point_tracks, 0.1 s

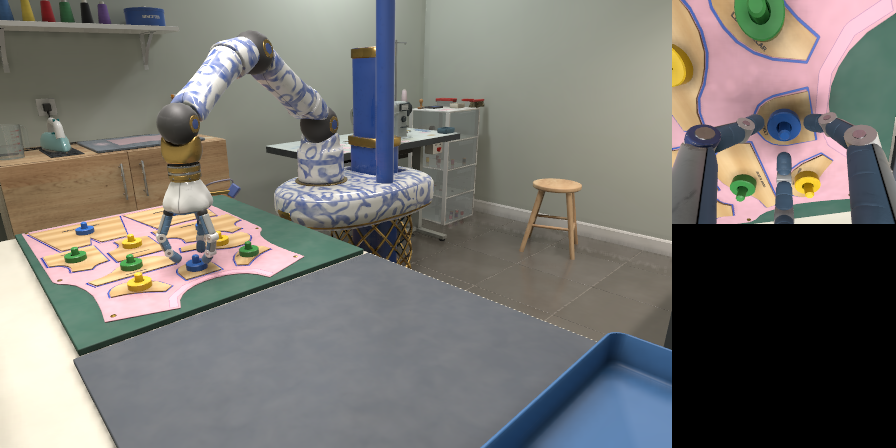R -280 57 913, 2 95 32, -7 32 -95, 50, tips 0 -33 146, 28 16 147, -28 17 147. Base. Camera 386, -3 -95 -32
0: (186.3, 192.9, 0.875)
1: (199.8, 245.2, 0.946)
2: (187.1, 258.4, 0.880)
3: (0.000, -0.033, 0.146)
4: (0.028, 0.016, 0.147)
5: (-0.028, 0.017, 0.147)
base: (0.000, 0.000, 0.000)

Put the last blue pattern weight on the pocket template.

0: (186.8, 172.6, 0.870)
1: (202.2, 224.9, 0.951)
2: (185.3, 240.7, 0.864)
3: (0.000, -0.047, 0.146)
4: (0.040, 0.023, 0.147)
5: (-0.040, 0.023, 0.147)
